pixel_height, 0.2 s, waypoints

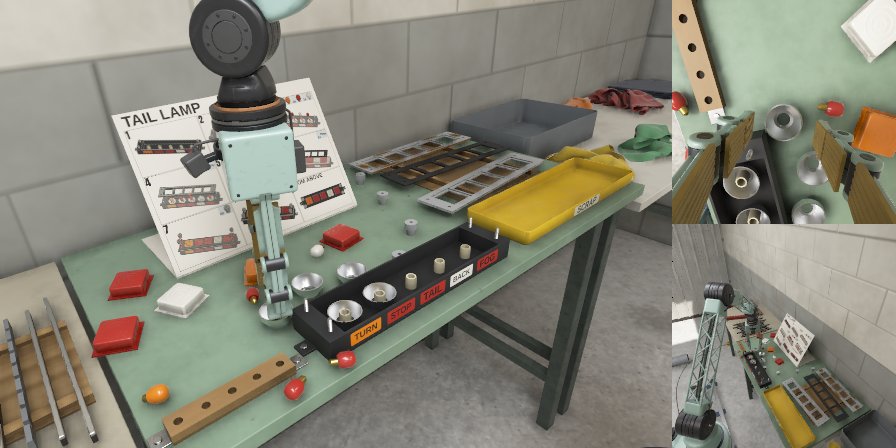R -111 381 545, 0 100 0, -30 0 95, 74. Base. Camera 444, -2 46 89, 100 5 0

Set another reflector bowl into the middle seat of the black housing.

R273294046500500500494 B500500500
